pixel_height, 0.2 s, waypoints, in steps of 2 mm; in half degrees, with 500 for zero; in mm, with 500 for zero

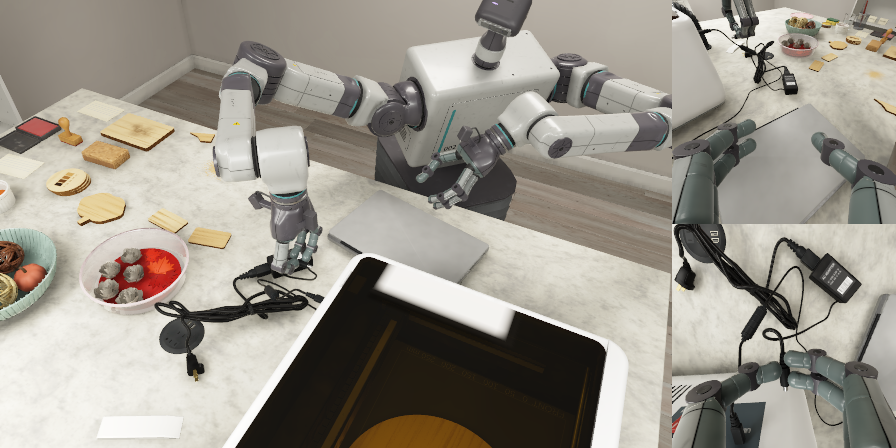R -71 684 627, 3 100 -1, 48 -1 88, 3, tips 0 -11 130, 12 8 131, -12 11 131. L 190 674 823, -78 59 -20, -25 0 97, 60, tips 0 39 145, 12 -38 146, -12 -38 147. Camera 1748, 0 68 73, 100 0 0

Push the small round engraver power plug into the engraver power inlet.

R284267539500492498497t500515489i500486492m500486492 L429187537500500500501t500501501i500500500m500500500
